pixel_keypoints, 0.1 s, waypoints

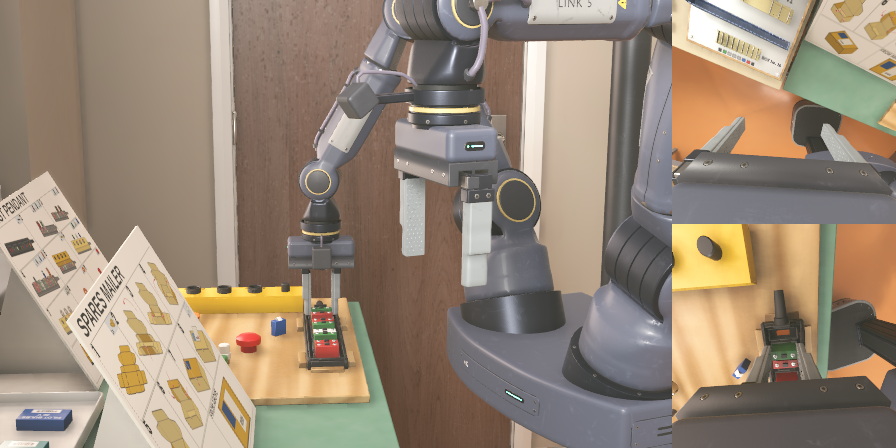R -25 142 1663, 0 98 20, 100 -1 6, 35. L 96 29 876, 1 98 20, -36 -19 92, 110. Base. Camera 523, 0 -98 -20

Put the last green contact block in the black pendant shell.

R484523500472625501497625500 L607349499575525499640572499 B500500500
